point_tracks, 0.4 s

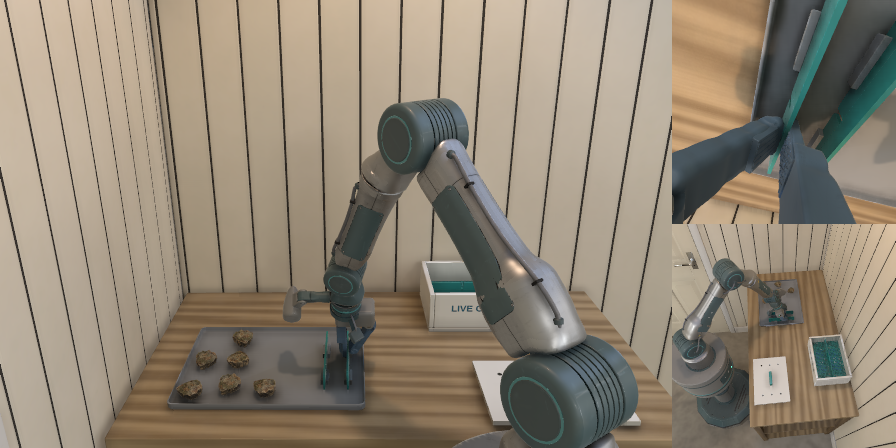R 25 282 1318, 3 76 65, -100 1 3, 3. Base. Camera 755, -2 -94 -35
0: (345.5, 312.7, 1.240)
1: (351.2, 347.4, 1.318)
2: (341.2, 347.4, 1.319)
base: (0.000, 0.000, 0.000)

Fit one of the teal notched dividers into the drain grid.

0: (346.8, 301.8, 1.233)
1: (351.9, 337.4, 1.311)
2: (343.0, 337.4, 1.312)
